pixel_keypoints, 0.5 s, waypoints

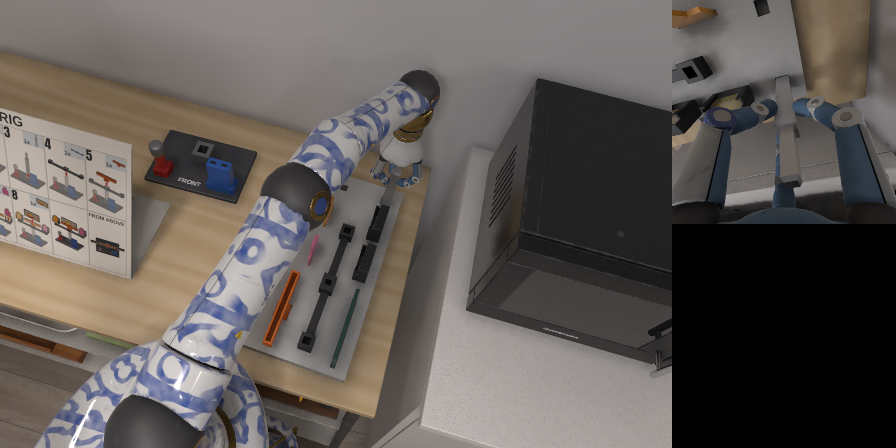R 121 -101 1106, -7 49 87, 89 -36 28, 21, tips 0 -16 146, 16 9 146, -17 10 146. Base. Camera 1018, 8 -49 -87

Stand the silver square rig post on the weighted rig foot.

R527336456515397462525392458t500508497i492494496m508494496 B500500500
